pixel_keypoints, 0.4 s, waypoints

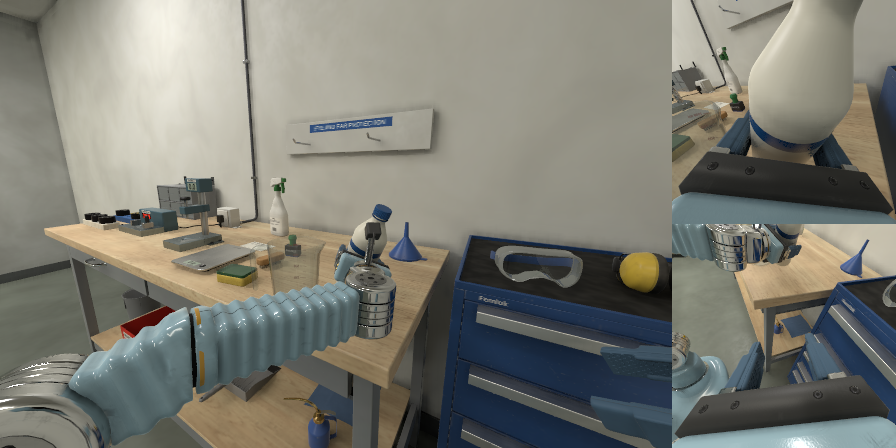R 277 159 249, -46 32 83, 72 -42 56, 58. L 52 77 574, 3 -15 99, 94 35 2, 72. Camera 1208, 0 -98 -21

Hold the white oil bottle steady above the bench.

R837560615657666503661577539 L489627252528610279496563314
